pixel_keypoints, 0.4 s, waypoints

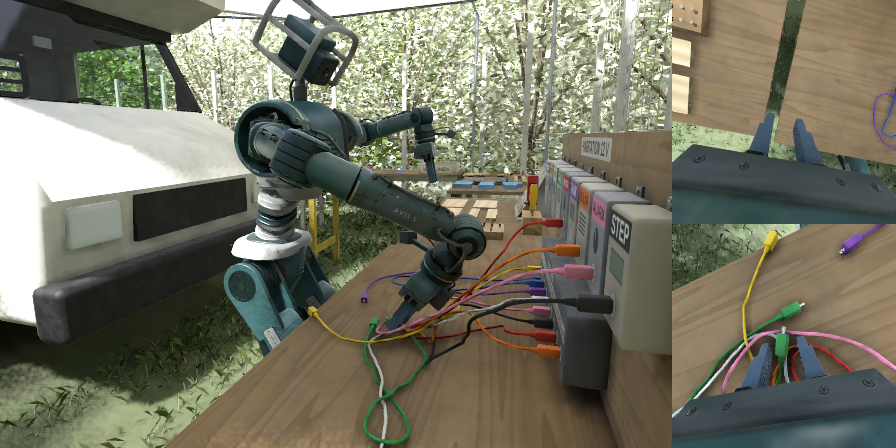R 117 179 850, -46 76 46, 54 -17 82, 36. L 324 -151 1533, 21 97 11, -35 18 -92, 28. Base. Camera 368, -2 -98 -18

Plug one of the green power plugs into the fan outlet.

R595576502558647520563640486 L589379500 B500500500
